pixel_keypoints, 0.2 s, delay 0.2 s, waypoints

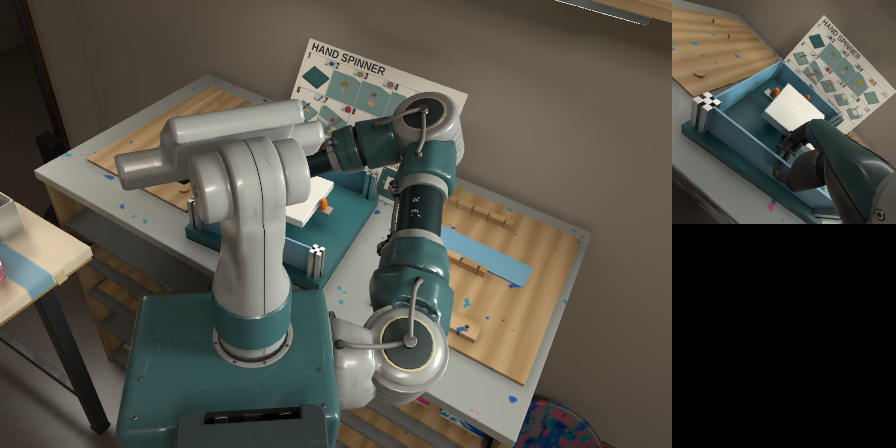R -162 6 1082, -9 70 71, 35 -64 68, 8, tips 15 35 125, 24 59 125, 7 58 125, -10 43 56, -22 41 51. Base. Camera 1708, 9 -72 -68

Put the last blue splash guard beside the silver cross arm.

R417435499414512497422495502t500495500i500502500m500504500r500498508l501498507 B500501500
